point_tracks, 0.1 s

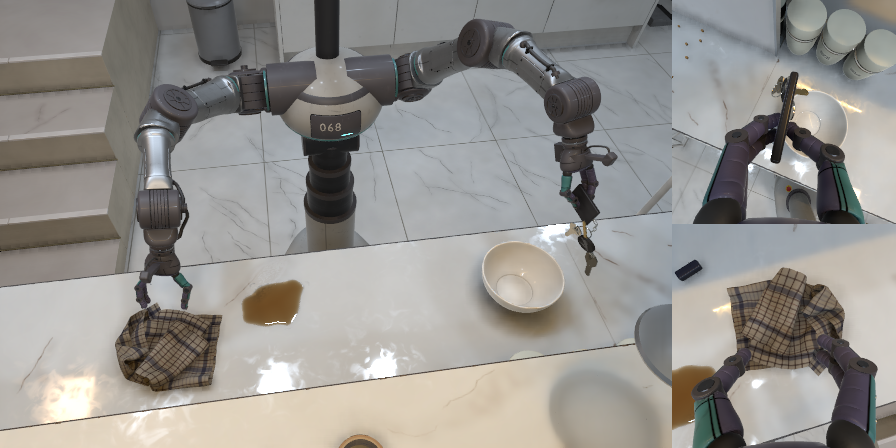R -292 133 867, -9 91 40, -100 -9 -1, 54, tips 0 -33 96, 8 32 97, -8 32 97. L 408 -38 855, 24 90 36, -89 35 -29, 1, tips 0 5 95, 8 -6 97, -8 -8 96. Camera 863, 0 -62 -78
0: (160.2, 237.8, 0.819)
1: (185.4, 303.3, 0.867)
2: (142.0, 299.3, 0.866)
3: (0.000, -0.033, 0.096)
4: (0.008, 0.032, 0.097)
5: (-0.008, 0.032, 0.097)
10: (573.0, 131.4, 0.812)
11: (573.1, 202.6, 0.852)
12: (582.4, 198.4, 0.859)
13: (0.000, 0.005, 0.095)
14: (0.008, -0.006, 0.097)
15: (-0.008, -0.008, 0.096)

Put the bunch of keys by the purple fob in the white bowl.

0: (160.2, 237.8, 0.819)
1: (185.4, 303.3, 0.867)
2: (141.8, 299.3, 0.866)
3: (0.000, -0.034, 0.097)
10: (567.8, 141.5, 0.821)
11: (565.6, 210.1, 0.868)
12: (574.3, 206.0, 0.874)
13: (0.000, -0.009, 0.087)
14: (0.008, 0.008, 0.089)
15: (-0.008, 0.005, 0.091)
